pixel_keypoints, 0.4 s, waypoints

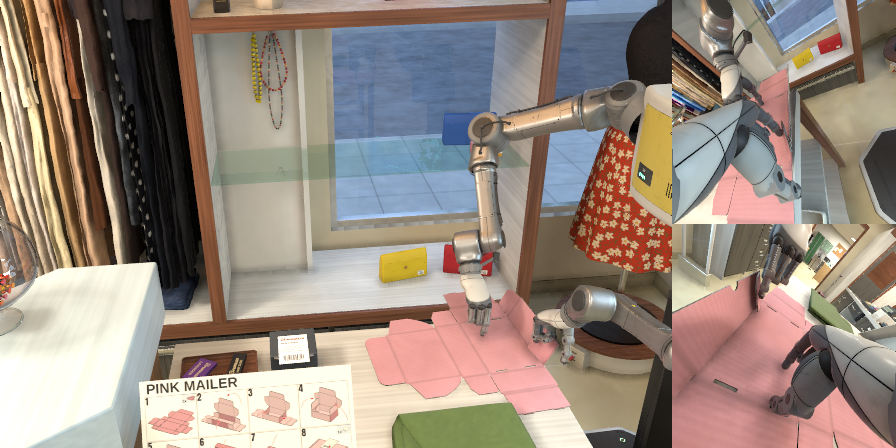R 405 287 1860, 3 91 41, 9 40 -91, 30, tips 13 18 133, 16 79 135, 7 48 72, -11 45 64. L 555 321 1706, 3 89 45, 51 37 -78, 54, tips 11 -3 134, 16 -100 135, 7 -47 80, -11 -43 71. Base. Camera 1118, -3 -89 -45

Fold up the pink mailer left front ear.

R644602502639648506645665502t499497501i500508500m500500505r500498505 L715617489719686491701666487t502493497i500509497m500500500r500500500 B500500500
